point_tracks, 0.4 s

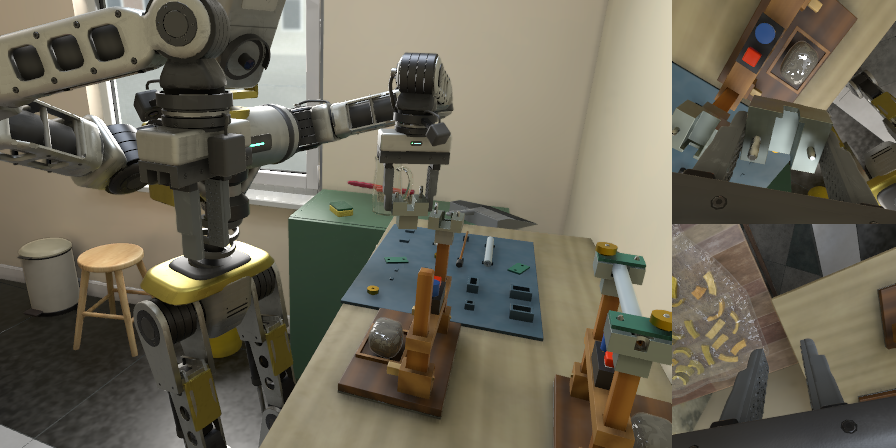R -136 18 499, -2 94 34, 44 -30 85, 29. L 122 -35 804, -3 93 36, -100 -2 -3, 58. Base. Camera 532, 2 -94 -34
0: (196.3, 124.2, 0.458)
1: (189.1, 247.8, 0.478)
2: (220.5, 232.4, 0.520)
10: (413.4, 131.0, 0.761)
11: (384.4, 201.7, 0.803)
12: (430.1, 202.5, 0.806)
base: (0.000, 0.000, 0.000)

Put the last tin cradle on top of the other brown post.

0: (196.0, 124.0, 0.458)
1: (188.9, 247.7, 0.478)
2: (220.4, 232.2, 0.520)
10: (431.6, 128.5, 0.666)
11: (401.6, 207.5, 0.715)
12: (447.7, 211.8, 0.701)
